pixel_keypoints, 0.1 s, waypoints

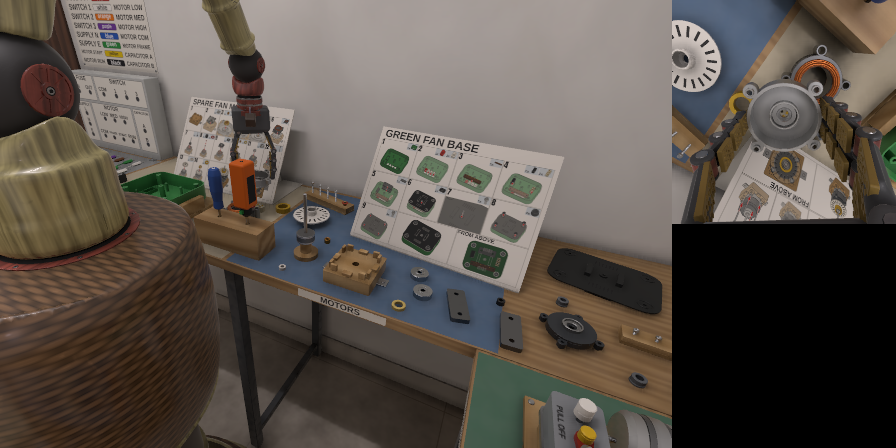R -223 -139 972, -4 87 49, -97 9 -24, 78. Base. Camera 484, 3 -88 -48

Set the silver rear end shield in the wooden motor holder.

R426360490445424487412426494 B501500500
